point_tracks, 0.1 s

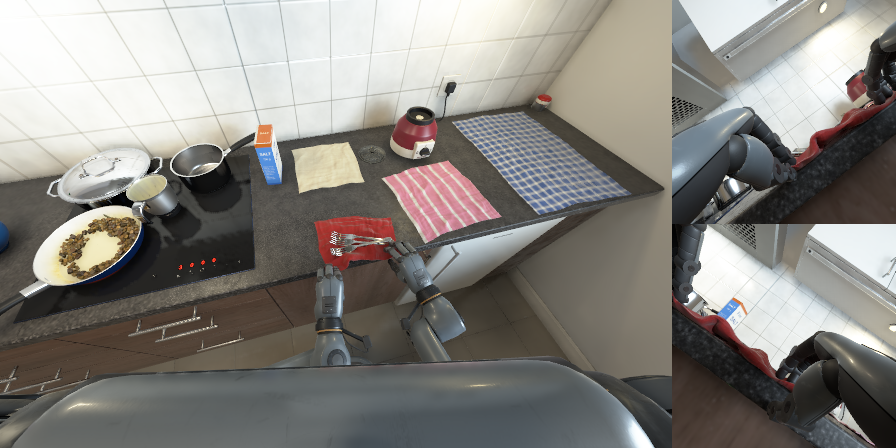R 166 97 693, -33 -28 90, -23 -90 -37, 29, tips 17 24 123, 25 69 125, 6 71 124, -15 69 121. L -8 135 642, -5 -35 94, 3 94 35, 0, tips 16 -37 125, 24 -51 125, 6 -50 126, -13 -47 121. Base. Head -2 55. Camera 1520, 0 -57 -82
0: (415.3, 274.0, 0.585)
1: (390.7, 261.8, 0.702)
2: (388.4, 248.0, 0.684)
3: (0.017, 0.024, 0.123)
4: (0.025, 0.069, 0.125)
5: (0.006, 0.071, 0.124)
6: (-0.015, 0.069, 0.121)
10: (334.4, 299.0, 0.530)
11: (332.4, 273.9, 0.645)
12: (332.1, 267.8, 0.638)
13: (0.016, -0.037, 0.125)
14: (0.024, -0.051, 0.125)
15: (0.006, -0.050, 0.126)
16: (-0.013, -0.047, 0.121)
base: (0.000, 0.000, 0.000)
head: (-0.033, 0.961)

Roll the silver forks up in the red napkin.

0: (415.7, 274.5, 0.582)
1: (390.8, 261.2, 0.698)
2: (388.8, 249.3, 0.682)
3: (0.017, 0.028, 0.123)
4: (0.026, 0.065, 0.125)
5: (0.006, 0.066, 0.124)
6: (-0.015, 0.066, 0.121)
10: (334.4, 298.9, 0.530)
11: (332.3, 273.9, 0.646)
12: (332.1, 267.8, 0.639)
13: (0.019, -0.059, 0.117)
14: (0.023, -0.039, 0.120)
15: (0.006, -0.045, 0.123)
16: (-0.013, -0.048, 0.120)
